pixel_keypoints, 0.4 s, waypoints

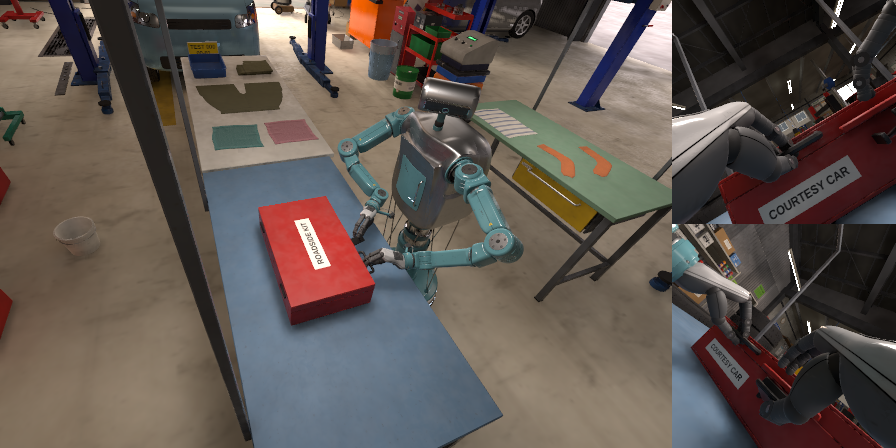R 93 47 1329, -43 90 -7, -24 -19 -95, 51, tips 14 13 124, 21 79 125, 4 79 125. L 112 145 1225, -87 36 33, 48 48 74, 0, tips 16 -42 123, 23 -52 126, 4 -44 123. Base. Camera 1030, 9 -72 -68

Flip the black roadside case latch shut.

R530468474519510470516507478t501501500i500501500m501500499 L560541502531559503529556503t499489495i497514494m500501499 B500500500
